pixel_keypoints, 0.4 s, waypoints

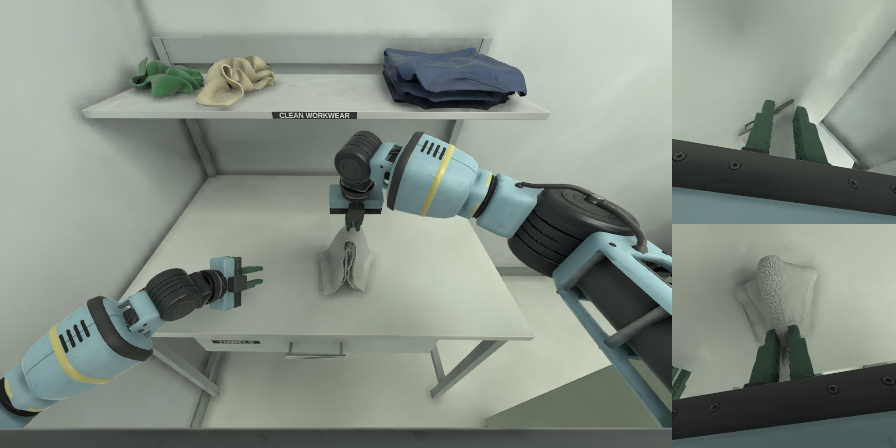R 42 4 598, 0 59 81, 100 0 -1, 11. L -205 133 628, 42 3 91, 0 -100 3, 22. Base. Head 0 43. Camera 1414, 0 -73 -68

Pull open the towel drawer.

R539437425528493438537493438 L381588499421563500421587500
